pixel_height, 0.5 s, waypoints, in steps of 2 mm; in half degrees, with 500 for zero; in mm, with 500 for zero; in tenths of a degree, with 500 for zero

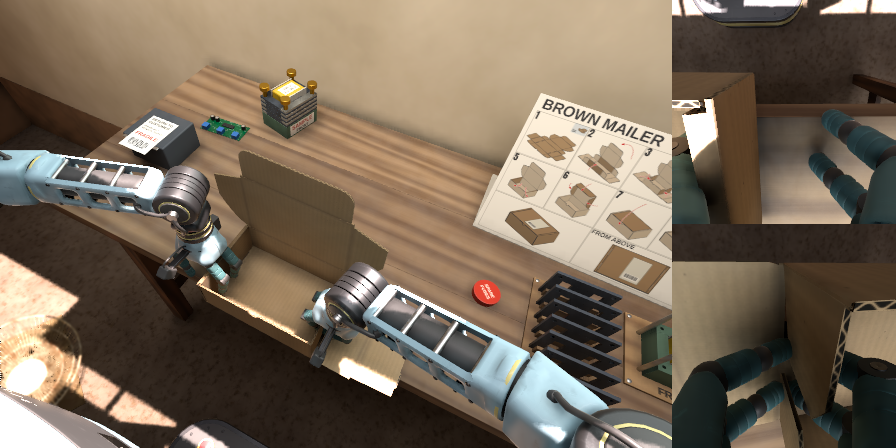R 25 657 258, -13 97 22, -89 -21 41, 0, tips 18 0 125, 19 13 128, -19 8 126, -19 -6 125. L -209 653 354, -1 100 -3, -89 0 45, 57, tips 20 35 130, 19 -39 133, -19 -38 132, -19 28 131. Base. Camera 1512, 4 81 59, 100 -5 0

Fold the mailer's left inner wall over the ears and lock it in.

R327308454502490497547t500468505i500525503m500527504r500471505 L211271427500500502499t500500500i500501500m500503501r500500500 B500500500
